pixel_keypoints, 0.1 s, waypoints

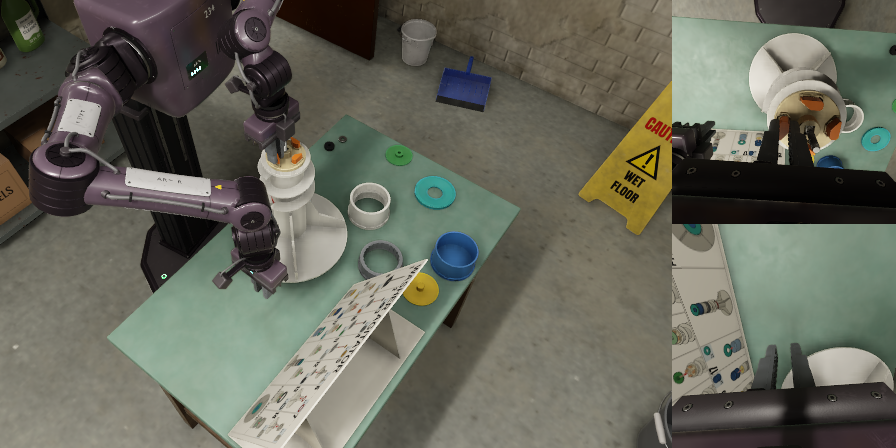R -153 137 1177, -2 58 81, -78 -52 35, 15. L -124 -143 1151, -2 58 82, 62 -63 46, 10. Base. Camera 1915, 2 -58 -82

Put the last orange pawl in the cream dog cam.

R422550500433602500421588500 L435335504443394503435403505 B499499500
